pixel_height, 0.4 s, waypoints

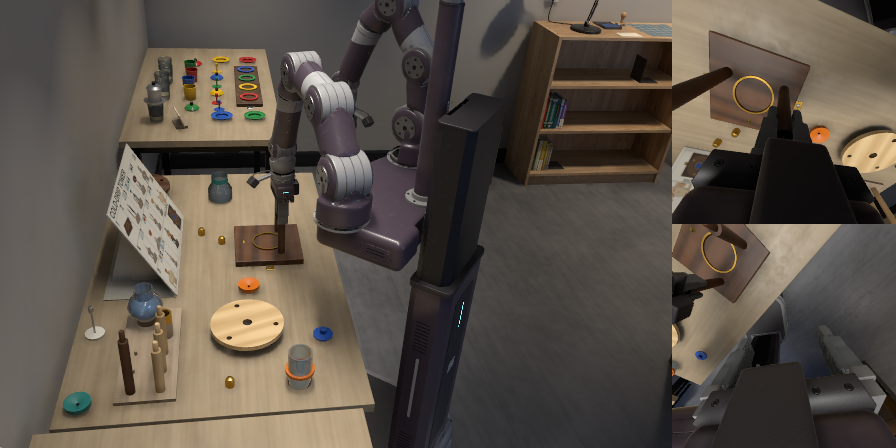R 59 811 1713, 0 100 0, 46 0 89, 94. L -101 960 1591, 0 100 0, 28 0 -96, 21. Base. Camera 1103, 3 52 85, 100 -6 0

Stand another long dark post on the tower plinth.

R339154292500499500500 L281216143500602501491 B500500500
